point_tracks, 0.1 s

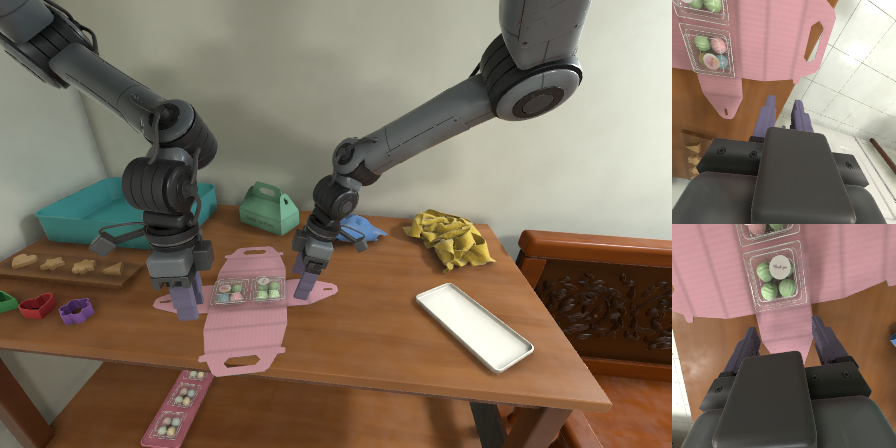R -78 123 684, -37 84 40, -16 -48 86, 75. L -237 132 511, -4 88 48, 13 48 -87, 25. Base. Camera 474, 4 -87 -48
0: (318.7, 234.1, 0.636)
1: (300.9, 294.1, 0.643)
2: (298.2, 266.3, 0.725)
10: (174.8, 241.6, 0.454)
11: (186.1, 314.0, 0.492)
12: (193.6, 294.6, 0.531)
base: (0.000, 0.000, 0.000)

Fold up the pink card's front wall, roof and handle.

0: (318.8, 240.1, 0.642)
1: (301.0, 298.9, 0.651)
2: (298.4, 271.4, 0.730)
10: (200.7, 261.6, 0.442)
11: (210.4, 334.1, 0.480)
12: (215.9, 312.8, 0.519)
